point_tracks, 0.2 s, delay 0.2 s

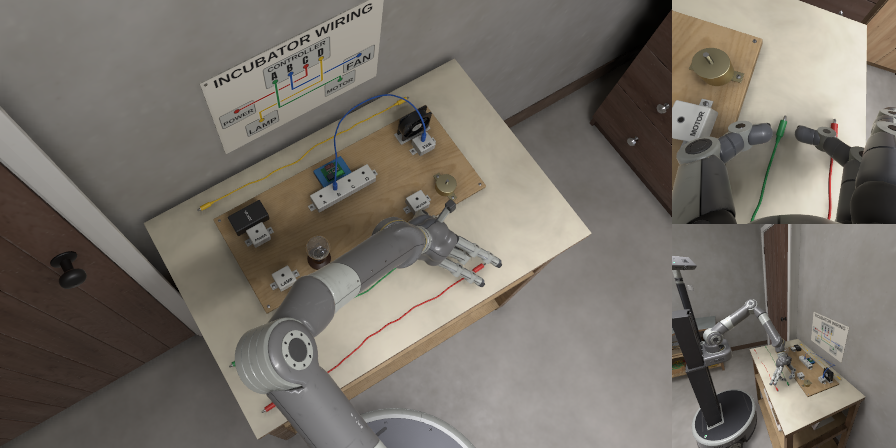R 270 29 1493, 54 -3 84, 64 66 -39, 27, tips 0 -26 158, 30 122 159, 0 24 160, -30 122 159. Base. Camera 1453, 0 -35 -94
0: (429.0, 237.7, 1.392)
1: (443.1, 228.6, 1.502)
2: (457.3, 241.9, 1.484)
3: (0.000, -0.026, 0.158)
4: (0.030, 0.122, 0.159)
5: (0.000, 0.024, 0.160)
6: (-0.030, 0.122, 0.159)
base: (0.000, 0.000, 0.000)

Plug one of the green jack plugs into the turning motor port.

0: (427.2, 242.1, 1.420)
1: (442.4, 234.1, 1.529)
2: (455.4, 247.7, 1.511)
3: (0.000, -0.026, 0.157)
4: (0.030, 0.126, 0.156)
5: (0.000, 0.023, 0.160)
6: (-0.030, 0.126, 0.156)
